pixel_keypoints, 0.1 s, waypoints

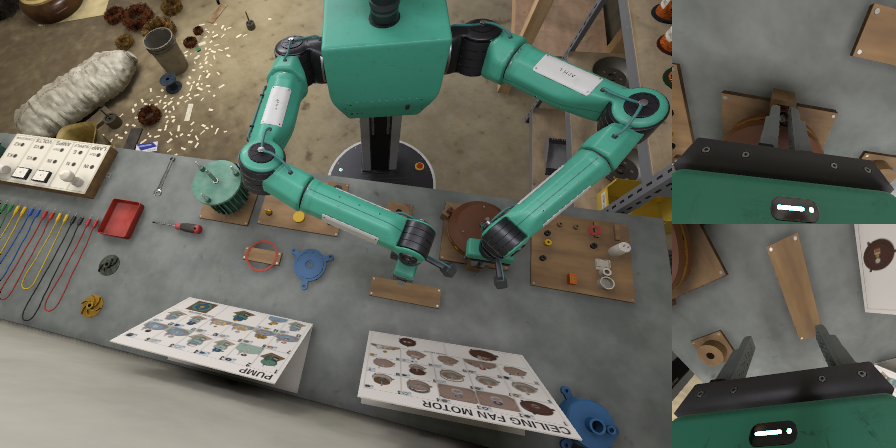R 189 115 883, 12 38 92, -38 87 -31, 80. L 407 109 944, 12 38 92, -97 -14 18, 12. Base. Camera 1810, -12 -38 -92

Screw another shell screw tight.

R573542499 L653536500634555499646555501 B500500500
